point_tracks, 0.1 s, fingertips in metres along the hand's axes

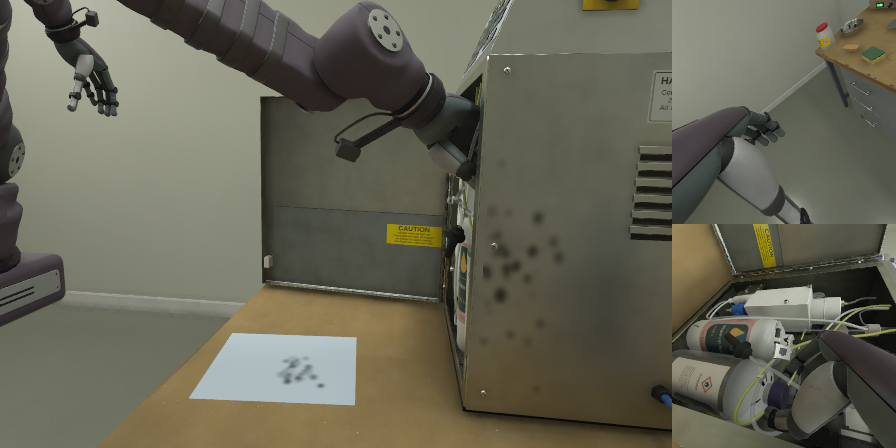R 203 -23 577, 65 74 -14, 37 -16 92, 16, tips 15 19 140, 15 61 141, 7 37 66, -9 37 58, -23 36 52. L -536 -255 1062, -2 98 17, -16 17 -97, 114, tips 15 24 137, 21 -109 141, 4 -109 141, -13 -110 136, -28 -111 118. Camera 309, 2 -99 -17
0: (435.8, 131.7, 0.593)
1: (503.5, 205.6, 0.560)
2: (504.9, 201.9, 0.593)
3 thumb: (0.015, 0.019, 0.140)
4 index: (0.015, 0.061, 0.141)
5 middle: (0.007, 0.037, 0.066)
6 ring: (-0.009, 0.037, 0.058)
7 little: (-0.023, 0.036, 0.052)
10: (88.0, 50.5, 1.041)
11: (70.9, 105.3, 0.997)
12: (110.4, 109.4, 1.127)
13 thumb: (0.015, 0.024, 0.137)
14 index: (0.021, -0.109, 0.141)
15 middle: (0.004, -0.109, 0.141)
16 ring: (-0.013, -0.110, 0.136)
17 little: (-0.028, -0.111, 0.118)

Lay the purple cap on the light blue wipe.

0: (435.3, 123.4, 0.594)
1: (503.5, 195.5, 0.565)
2: (505.0, 193.8, 0.584)
3 thumb: (0.016, 0.040, 0.135)
4 index: (0.018, 0.039, 0.132)
7 little: (-0.023, 0.035, 0.052)
10: (88.0, 50.6, 1.042)
11: (70.9, 105.4, 0.997)
12: (110.4, 109.5, 1.128)
